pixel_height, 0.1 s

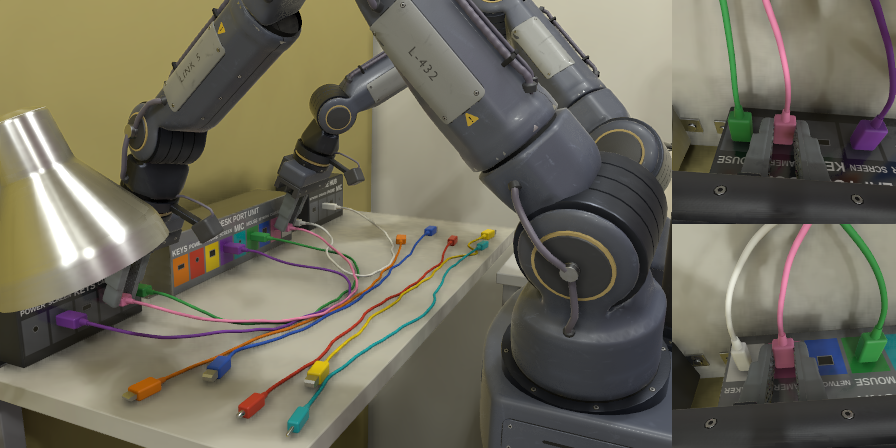R -90 294 1167, -38 91 19, -44 0 -90, 17. L -272 294 803, -36 92 17, -45 -1 -89, 17. Base. Camera 345, 0 25 97, 100 0 0

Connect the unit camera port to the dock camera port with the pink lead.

R277219052502500505483 L110288052503501504483
